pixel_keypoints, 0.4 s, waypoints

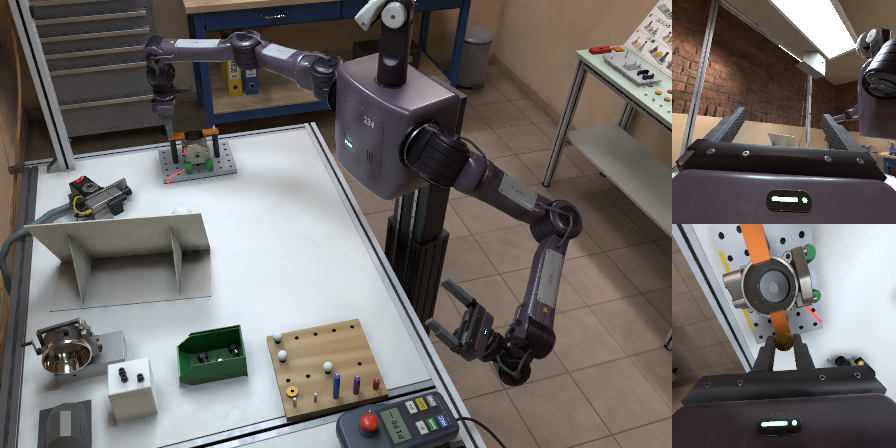R -542 -307 2064, -3 76 65, 13 65 -75, 25. L 215 164 1295, -75 -65 -15, 38 -60 71, 110. Base. Camera 1282, 3 -76 -65

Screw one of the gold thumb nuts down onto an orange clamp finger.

R330311500340356497331363503 L644671500610586500594651500 B500500500
